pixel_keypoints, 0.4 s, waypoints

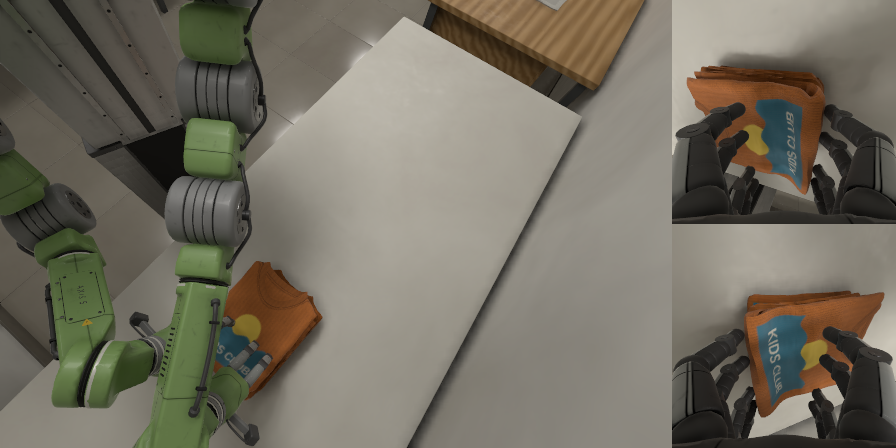R -266 237 650, 19 17 97, 61 -80 2, 88, tips 18 -52 147, 18 52 147, -18 52 147, -18 -52 147. L -187 301 632, 7 8 99, -65 76 -1, 87, tips 19 52 147, 18 -52 147, -18 -51 147, -18 51 147. Base. Camera 1622, 8 -36 -93

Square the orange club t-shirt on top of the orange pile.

R332681492347711481392630502t500486500i500515499m500516500r500485499 L383758491381763481429682502t500515499i500485500m500484500r500516500 B499500500
